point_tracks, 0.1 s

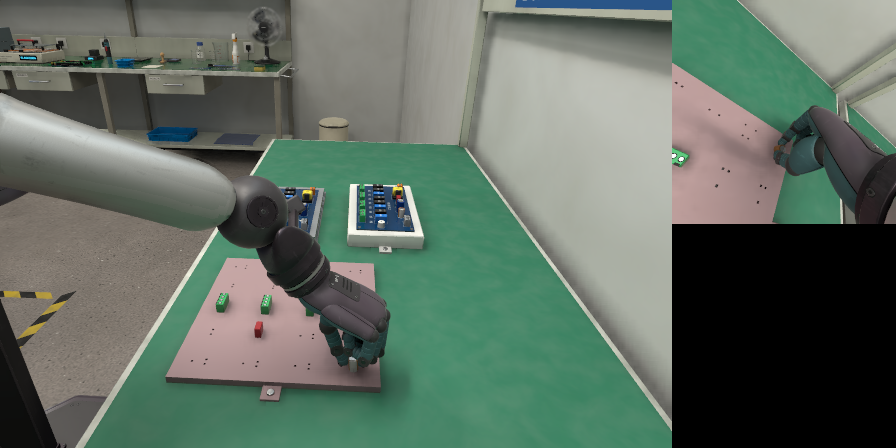R 23 170 561, -1 89 45, 100 4 -5, 1, tips 15 34 124, 16 57 126, 6 44 70, -10 40 62, -21 40 56. Base. Camera 422, 2 -89 -45
0: (356.1, 277.5, 0.507)
1: (344.5, 355.7, 0.562)
2: (361.0, 356.7, 0.561)
3: (0.015, 0.034, 0.124)
4: (0.016, 0.057, 0.126)
5: (0.006, 0.044, 0.070)
6: (-0.010, 0.040, 0.062)
7: (-0.021, 0.040, 0.056)
base: (0.000, 0.000, 0.000)

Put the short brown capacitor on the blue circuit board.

0: (355.8, 272.6, 0.505)
1: (344.4, 351.7, 0.560)
2: (360.2, 352.6, 0.559)
3: (0.016, 0.044, 0.121)
4: (0.018, 0.045, 0.121)
5: (0.006, 0.044, 0.067)
6: (-0.010, 0.040, 0.059)
7: (-0.021, 0.040, 0.055)
